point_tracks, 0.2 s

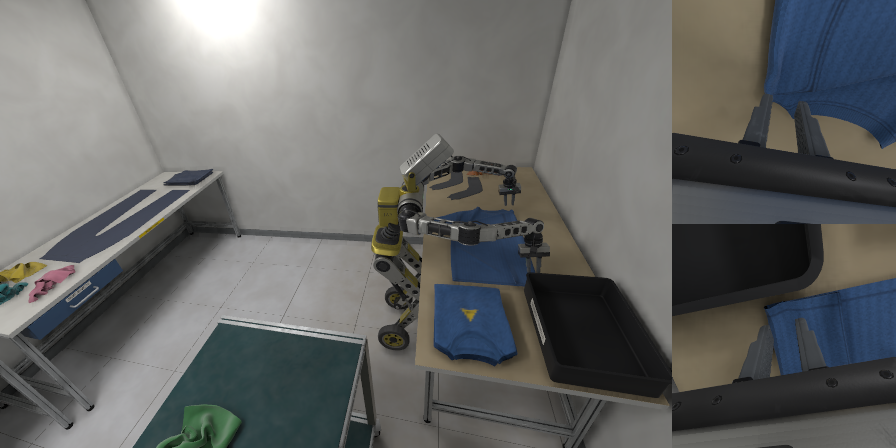R 879 205 1397, 18 95 27, -94 8 33, 26. L 1038 -124 1882, 25 83 50, -93 7 35, 26. Base. Camera 1913, -13 -83 -54
0: (532.4, 244.1, 1.364)
1: (538.5, 269.0, 1.389)
2: (526.7, 269.3, 1.404)
10: (508.7, 184.4, 1.822)
11: (503.8, 202.6, 1.890)
12: (512.5, 201.9, 1.874)
base: (0.000, 0.000, 0.000)

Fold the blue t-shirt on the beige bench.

0: (531.1, 239.2, 1.351)
1: (536.2, 263.9, 1.382)
2: (524.3, 264.0, 1.398)
10: (507.3, 181.3, 1.811)
11: (502.0, 199.7, 1.879)
12: (510.7, 199.1, 1.864)
